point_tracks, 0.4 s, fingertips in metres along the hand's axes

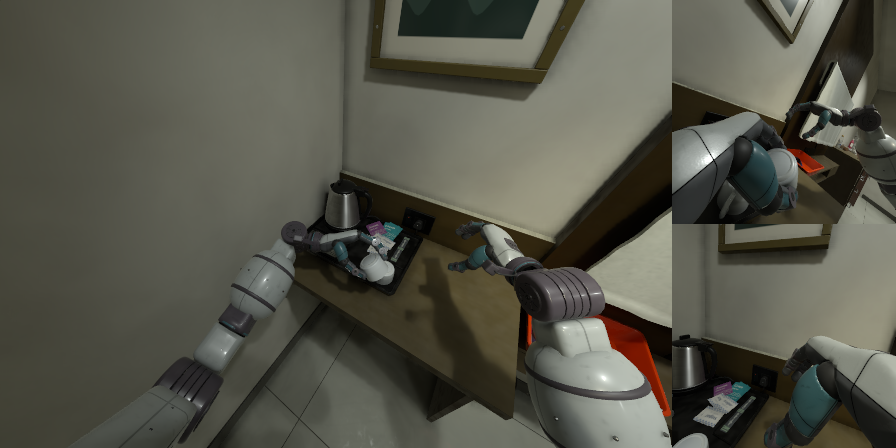R 343 70 623, -27 26 93, 43 -83 36, 87, tips 21 4 153, 30 111 155, 5 111 155. L 102 125 667, 65 72 -23, -76 62 -19, 62, tips 21 -25 153, 30 -105 155, 5 -110 154. Base. Head 2 42. Camera 1471, 0 -74 -67
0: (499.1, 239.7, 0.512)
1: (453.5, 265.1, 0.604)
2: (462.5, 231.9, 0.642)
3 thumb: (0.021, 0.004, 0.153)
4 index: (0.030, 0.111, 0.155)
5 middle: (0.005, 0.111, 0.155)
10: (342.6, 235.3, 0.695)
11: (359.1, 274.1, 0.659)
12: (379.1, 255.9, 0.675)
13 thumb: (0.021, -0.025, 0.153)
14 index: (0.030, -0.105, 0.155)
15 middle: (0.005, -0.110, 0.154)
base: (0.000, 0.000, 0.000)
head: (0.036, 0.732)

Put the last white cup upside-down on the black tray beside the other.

0: (498.6, 239.5, 0.512)
1: (453.2, 265.0, 0.604)
2: (462.1, 231.8, 0.643)
10: (351.8, 215.2, 0.739)
11: (355.9, 252.6, 0.741)
12: (372.5, 244.4, 0.762)
13 thumb: (0.022, -0.036, 0.151)
14 index: (0.030, -0.099, 0.155)
15 middle: (0.006, -0.105, 0.155)
